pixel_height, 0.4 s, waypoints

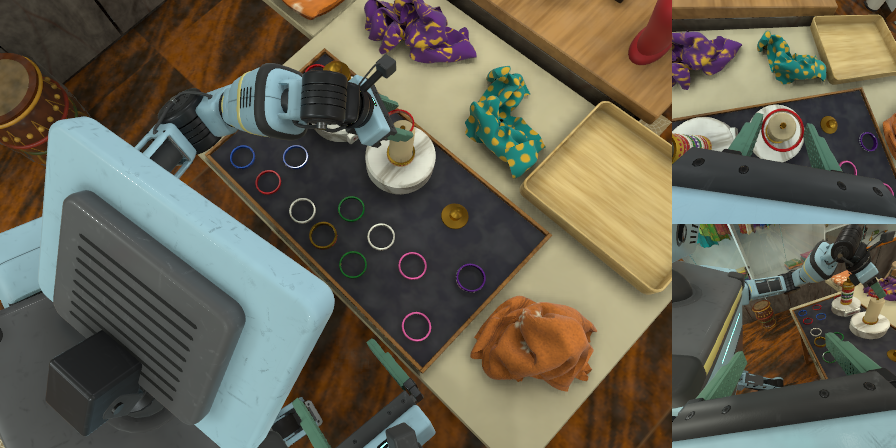R -53 649 -10, -57 40 72, 79 3 61, 110. L 44 801 441, 57 79 23, 36 0 -93, 57. Base. Camera 1004, -8 95 29, 100 9 0

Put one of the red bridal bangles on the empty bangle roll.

R338378356 L401121195500500499490
